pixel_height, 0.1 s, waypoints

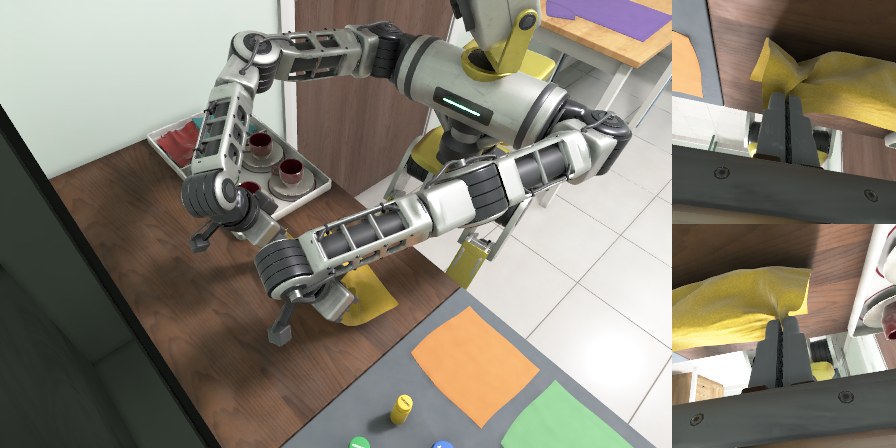R -74 638 512, 39 85 35, -68 0 74, 2. L 40 637 387, 39 85 35, -68 0 74, 2. Base. Camera 750, 4 76 65, 100 -5 0

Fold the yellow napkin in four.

R280233110501500500502 L341294111498501501502 B500500500
